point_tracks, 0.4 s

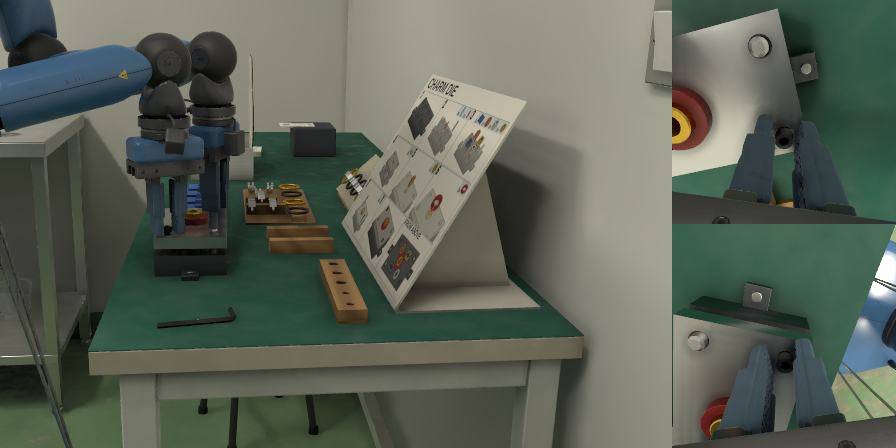R -235 1 1095, -2 97 26, -86 11 -50, 19. L -190 -35 1235, -2 96 27, 29 -25 92, 19. Base. Camera 361, 2 -97 -26
0: (163.9, 138.4, 1.064)
1: (180.2, 222.3, 1.105)
2: (153.0, 225.5, 1.085)
10: (212.4, 124.7, 1.203)
11: (219.3, 198.1, 1.253)
12: (208.7, 203.6, 1.217)
base: (0.000, 0.000, 0.000)

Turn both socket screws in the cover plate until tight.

0: (163.1, 138.6, 1.064)
1: (171.3, 220.7, 1.113)
2: (160.9, 227.8, 1.076)
10: (212.7, 125.2, 1.203)
11: (210.0, 198.5, 1.252)
12: (218.6, 204.0, 1.219)
